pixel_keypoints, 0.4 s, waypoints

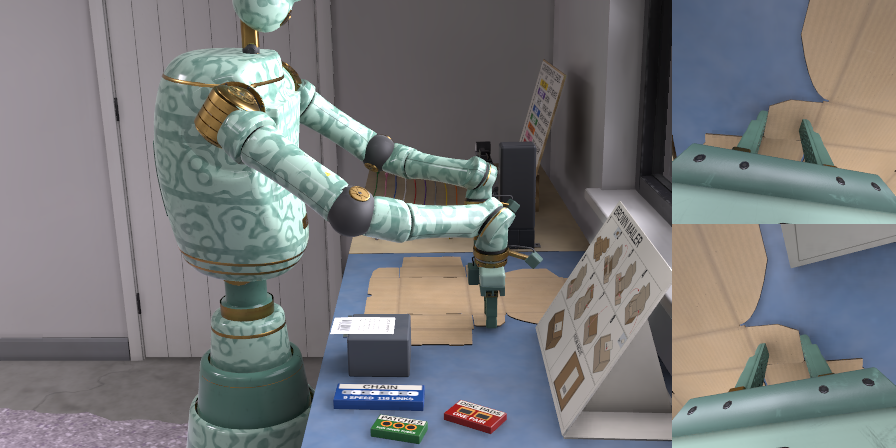R 313 185 1761, 6 92 40, -9 40 -91, 45. L 342 92 2078, 4 99 16, -9 16 -98, 45. Base. Camera 702, -4 -96 -28

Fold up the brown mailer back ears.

R653543486650598496652627503 L639465505642539493640541490 B500500500
